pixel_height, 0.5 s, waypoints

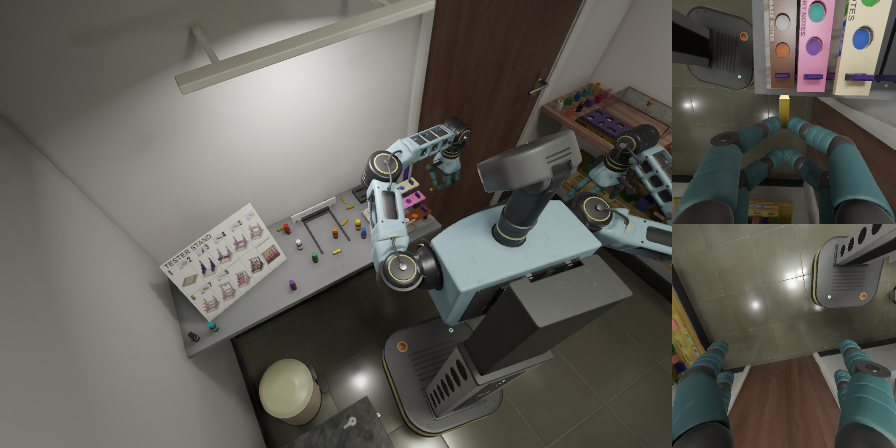R 708 846 671, 0 100 0, -96 0 -28, 112, tips 19 -66 131, 19 66 131, -19 66 131, -19 -66 131. L 300 900 810, -1 100 -1, -50 0 87, 4, tips 19 10 130, 19 -10 130, -19 -5 128, -19 5 128. Base. Camera 1061, -6 81 59, 100 8 0

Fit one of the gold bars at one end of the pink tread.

R589196214t500500500i500500500m500500500r500500500 L437182142500500500496t500487494i500521489m500516491r500484491 B500500500
